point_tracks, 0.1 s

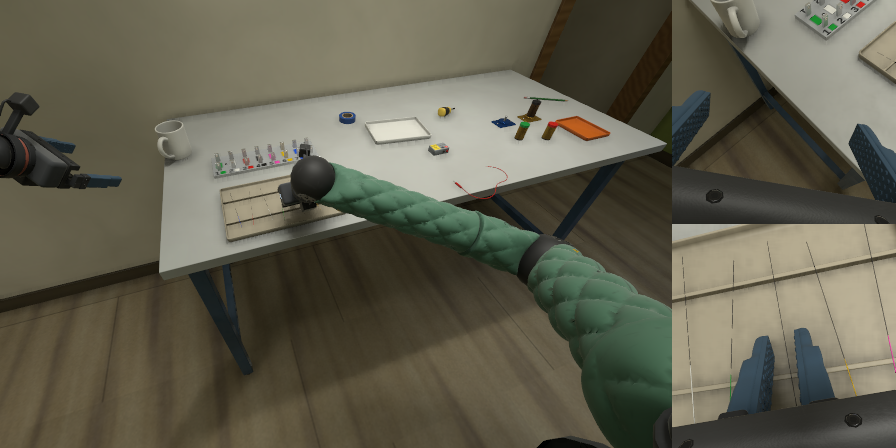R -97 -65 813, -25 12 96, 93 -25 27, 18. L -485 -118 617, 15 -9 98, 82 56 -7, 110. Camera 1350, 0 -71 -70
0: (304.8, 187.8, 0.698)
1: (290.4, 199.8, 0.808)
2: (304.5, 196.4, 0.818)
10: (19.5, 156.0, 0.499)
11: (114.4, 181.6, 0.613)
12: (63.8, 145.3, 0.622)

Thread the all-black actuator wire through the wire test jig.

0: (304.9, 188.2, 0.700)
1: (290.6, 200.1, 0.810)
2: (304.6, 196.8, 0.820)
10: (19.6, 156.0, 0.499)
11: (114.4, 181.6, 0.612)
12: (63.7, 145.3, 0.622)
